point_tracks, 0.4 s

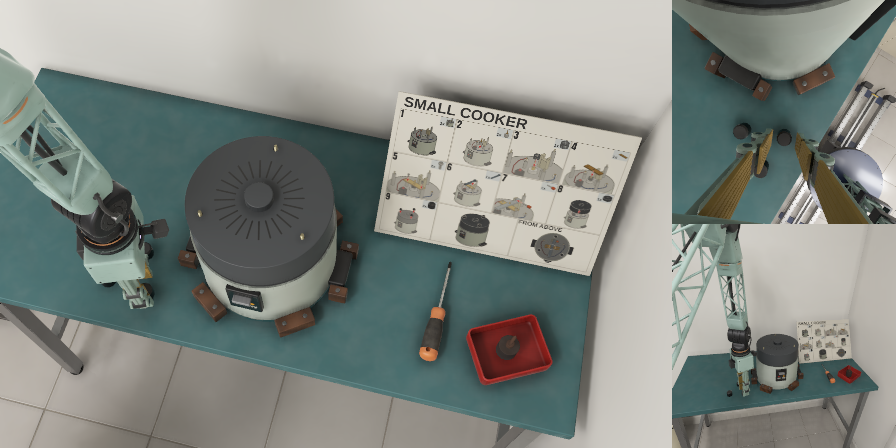R -358 113 1453, -1 44 90, 13 89 -43, 46. Base. Camera 2141, 0 -44 -90
0: (125.6, 258.5, 1.345)
1: (140.2, 268.1, 1.467)
2: (141.2, 301.1, 1.439)
base: (0.000, 0.000, 0.000)

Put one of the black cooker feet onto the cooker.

0: (127.4, 262.4, 1.358)
1: (141.9, 271.3, 1.481)
2: (143.0, 304.0, 1.452)
